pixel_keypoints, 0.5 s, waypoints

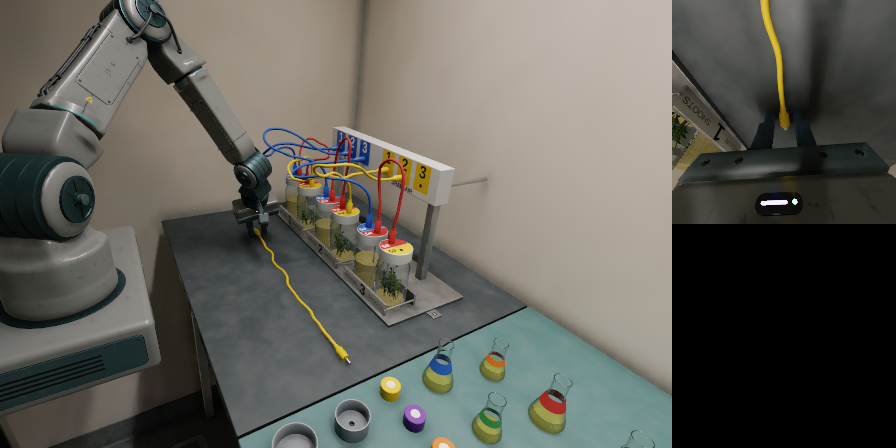R -221 19 1033, -11 66 75, -89 27 -37, 26. Base. Camera 495, 6 -90 -43

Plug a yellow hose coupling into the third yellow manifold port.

R417456489424500486417503496 B500500500
